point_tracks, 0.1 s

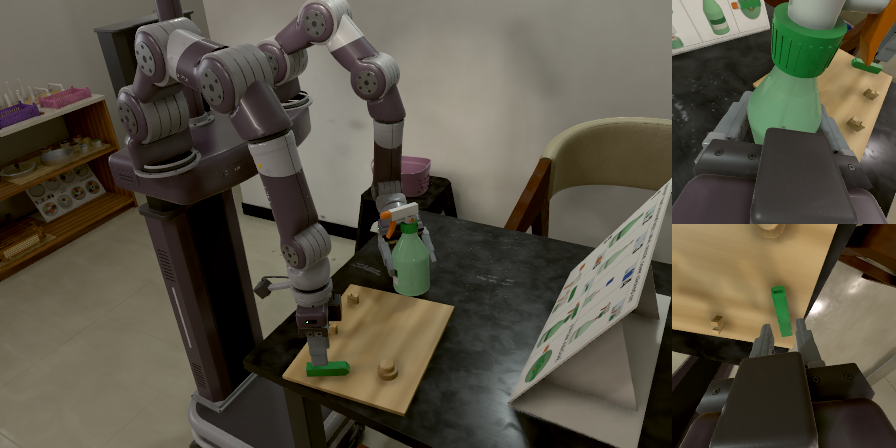R -28 227 973, 9 86 50, -5 50 -86, 32. L 164 88 1175, 18 77 -62, -98 18 -7, 81. Base. Camera 1488, -10 -86 -49
0: (311.9, 296.2, 0.914)
1: (320.5, 339.5, 0.996)
2: (318.3, 360.1, 0.951)
10: (396.7, 221.4, 1.249)
11: (388.0, 268.1, 1.172)
12: (433.4, 259.5, 1.179)
base: (0.000, 0.000, 0.000)

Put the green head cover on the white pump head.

0: (313.1, 305.2, 0.921)
1: (321.5, 347.3, 1.004)
2: (319.4, 368.2, 0.958)
10: (396.6, 221.1, 1.249)
11: (390.1, 267.4, 1.172)
12: (431.1, 259.7, 1.178)
